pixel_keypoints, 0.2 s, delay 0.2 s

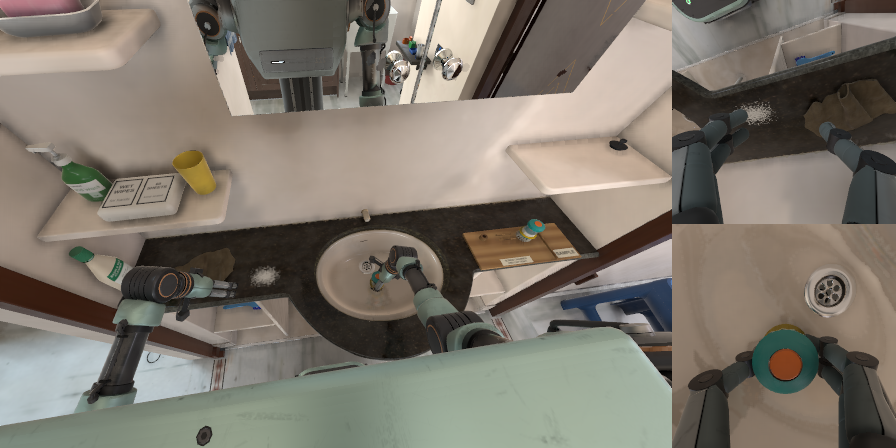R 169 230 946, -20 53 82, 48 -68 55, 36, tips 0 -27 145, 12 26 146, -12 27 146. L -348 183 693, 8 27 96, -98 -17 13, 79, tips 0 49 145, 12 -48 146, -12 -47 146. Base. Camera 1604, 0 -58 -82

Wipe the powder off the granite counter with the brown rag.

R557562514544581524547569512t500525490i500482495m500480494 L355589500365586501398597499t500500500i500500500m500500500 B500500500
